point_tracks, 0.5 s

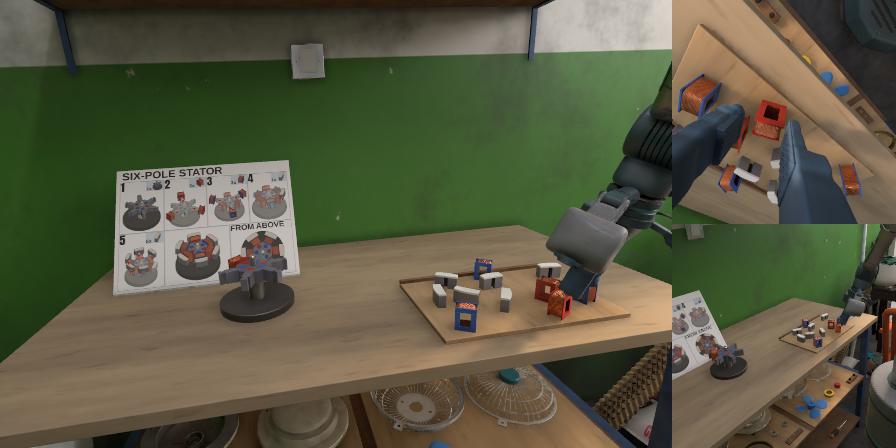R 383 101 570, -15 84 52, -80 20 -56, 39. Base. Camera 344, -5 -96 -27
0: (613.9, 223.2, 0.507)
1: (579.8, 280.3, 0.586)
2: (564.2, 291.5, 0.553)
base: (0.000, 0.000, 0.000)

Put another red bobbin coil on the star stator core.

0: (599.0, 246.1, 0.526)
1: (568.2, 298.5, 0.605)
2: (552.1, 310.2, 0.572)
